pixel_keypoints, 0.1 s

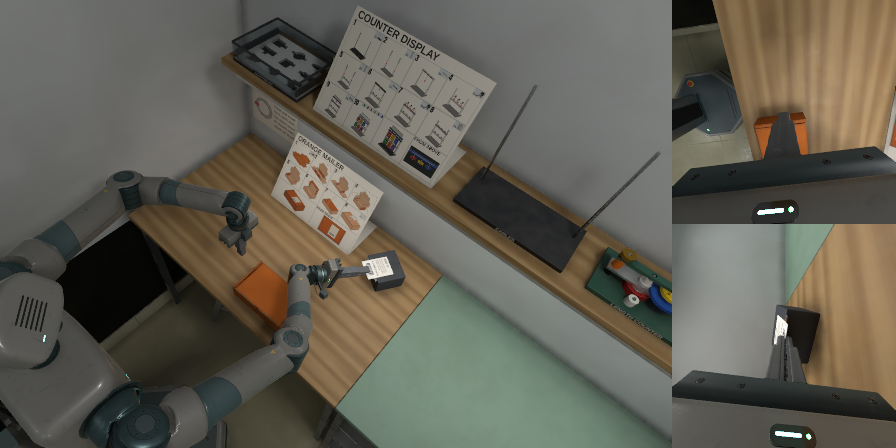R 107 170 1619, 90 -3 43, -33 59 74, 2. L -325 93 1529, -11 56 82, 62 -60 50, 0. Base. Camera 2308, 11 -56 -82

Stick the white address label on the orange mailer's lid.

R499572501528567503527569498 L403510500 B500500500
